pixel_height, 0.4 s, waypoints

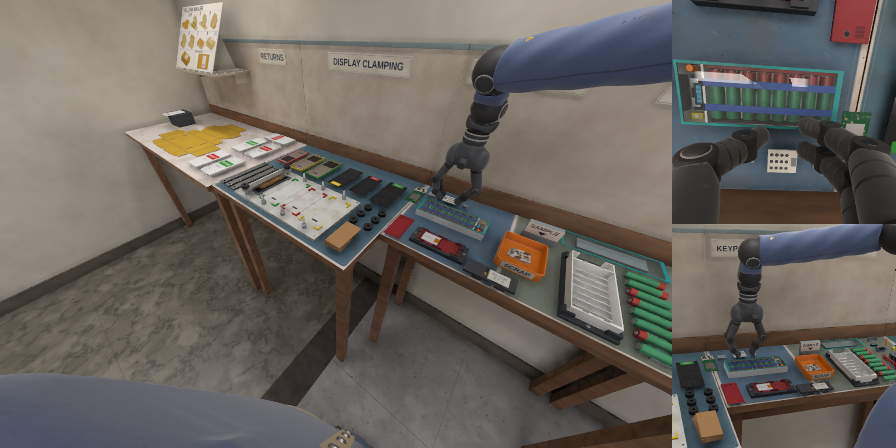R 372 409 616, -3 100 1, -77 -3 63, 31, tips 0 -28 177, 15 26 178, -15 26 178. Camera 470, 0 65 76, 100 0 0

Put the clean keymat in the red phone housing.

R452190052501500498501t500500500i500500500m500500500
